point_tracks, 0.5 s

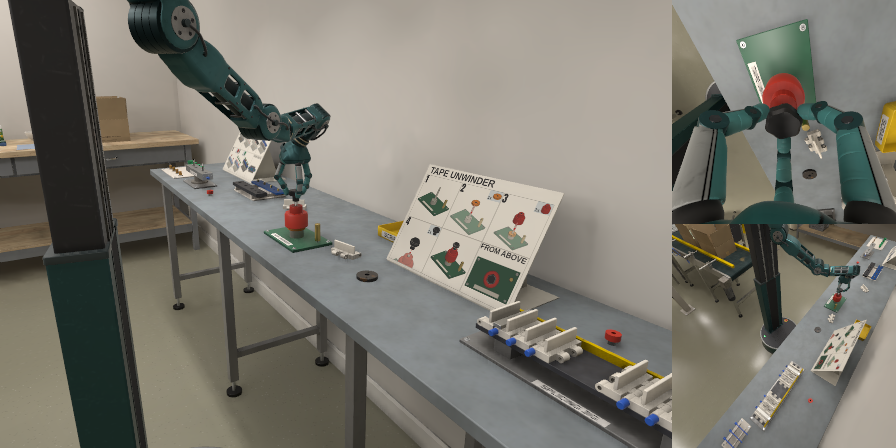R -127 -103 1533, 0 96 29, 98 6 -20, 38, tips 0 -28 152, 23 14 152, -24 14 152. Base. Camera 517, 0 -95 -30
0: (294.0, 152.6, 1.498)
1: (286.0, 190.1, 1.539)
2: (303.7, 191.0, 1.527)
3: (0.000, -0.028, 0.152)
4: (0.023, 0.014, 0.152)
5: (-0.024, 0.014, 0.152)
base: (0.000, 0.000, 0.000)

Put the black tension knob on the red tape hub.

0: (294.1, 155.5, 1.500)
1: (288.3, 192.9, 1.540)
2: (301.6, 193.6, 1.531)
3: (0.000, -0.009, 0.143)
4: (-0.002, -0.001, 0.138)
5: (0.003, -0.001, 0.137)
